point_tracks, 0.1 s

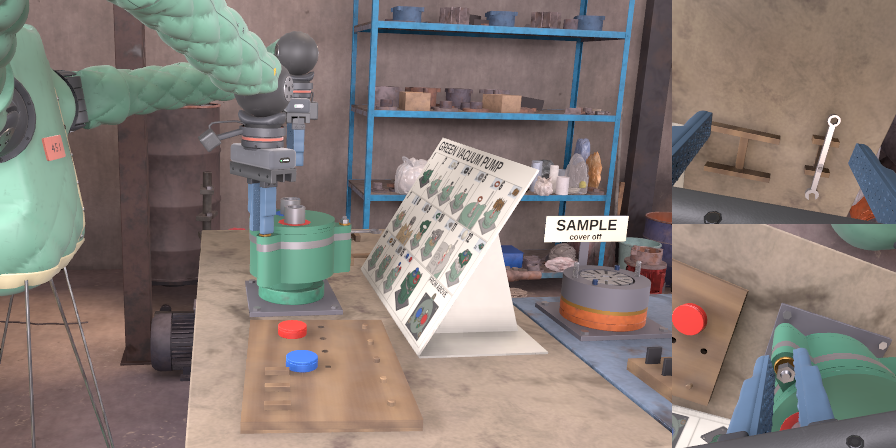R -115 0 1077, -4 98 22, -66 -19 73, 17. L -86 -141 1449, -3 97 22, -17 -22 96, 110. Camera 389, 3 -98 -22
0: (261.6, 145.9, 1.051)
1: (267.6, 225.6, 1.064)
2: (253.9, 221.1, 1.091)
10: (294.7, 96.8, 1.422)
11: (290.2, 151.4, 1.511)
12: (297.4, 159.5, 1.386)

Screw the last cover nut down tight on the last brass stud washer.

0: (263.3, 146.0, 1.049)
1: (273.6, 224.8, 1.070)
2: (251.8, 222.4, 1.081)
10: (294.8, 96.8, 1.422)
11: (290.3, 151.4, 1.511)
12: (297.5, 159.5, 1.386)
